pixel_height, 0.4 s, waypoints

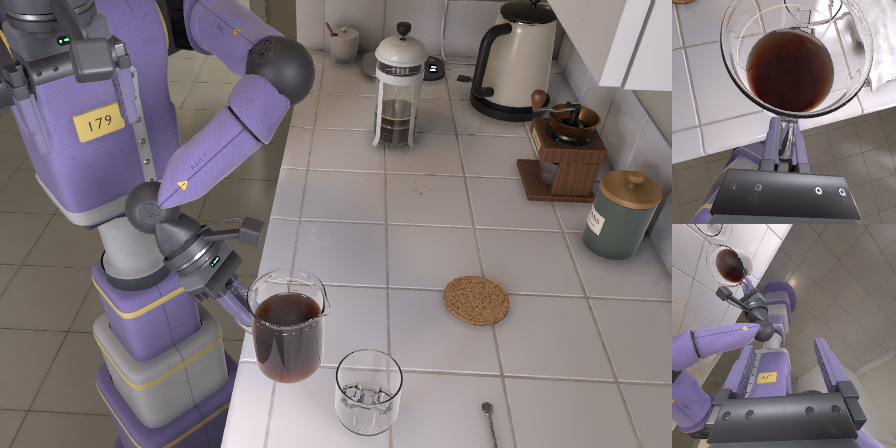R -215 272 452, 0 100 0, -74 0 -67, 68. L -108 588 512, 59 77 -23, -39 2 -92, 8. Camera 683, 1 65 76, 100 -1 0

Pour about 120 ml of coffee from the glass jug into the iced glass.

R084121410 L246311108504507509492
